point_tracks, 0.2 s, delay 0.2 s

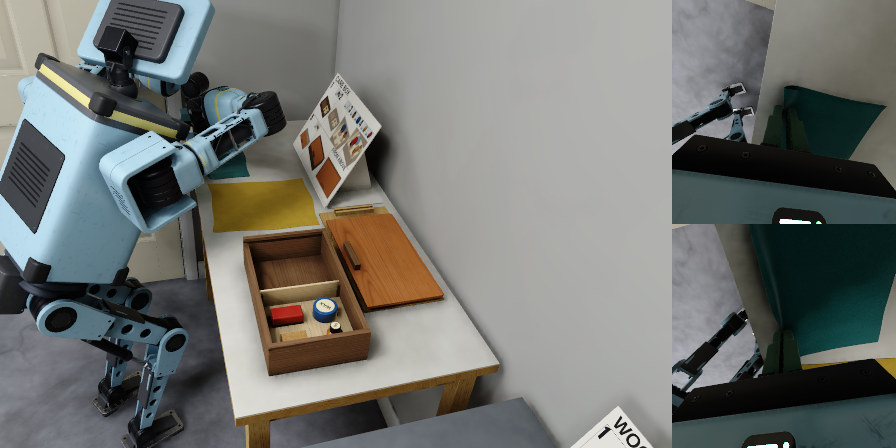R -414 -177 1757, -8 81 58, 94 -13 31, 2. L -472 -281 1896, -8 81 58, 94 -13 31, 8. Base. Camera 920, 7 -81 -58
0: (203.5, 133.7, 1.687)
1: (202.2, 168.0, 1.753)
2: (209.2, 167.3, 1.760)
10: (196.1, 109.4, 1.826)
11: (202.6, 141.4, 1.900)
12: (194.3, 142.1, 1.891)
base: (0.000, 0.000, 0.000)

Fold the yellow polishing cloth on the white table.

0: (202.5, 134.6, 1.688)
1: (198.1, 169.2, 1.750)
2: (211.4, 167.9, 1.763)
10: (195.2, 109.9, 1.827)
11: (203.7, 141.8, 1.902)
12: (191.3, 142.8, 1.889)
